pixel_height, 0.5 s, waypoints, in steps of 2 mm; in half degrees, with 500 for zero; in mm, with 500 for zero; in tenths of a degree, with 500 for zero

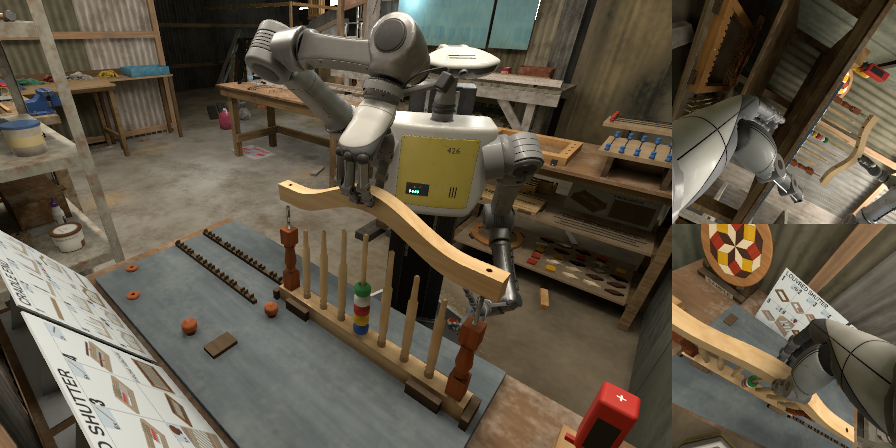R 67 255 565, 14 98 16, -65 21 -74, 23, tips 15 30 134, 25 69 135, 6 68 135, -12 67 132. L 408 760 843, -61 -77 -19, 38 -50 77, 104, tips 9 10 133, 25 -112 135, 6 -113 135, -11 -113 131. Base. Camera 1395, 1 49 87, 100 -2 0

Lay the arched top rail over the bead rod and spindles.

R371193569497497504485t502535486i497479492m500488495r501493497 L463306317 B500500500
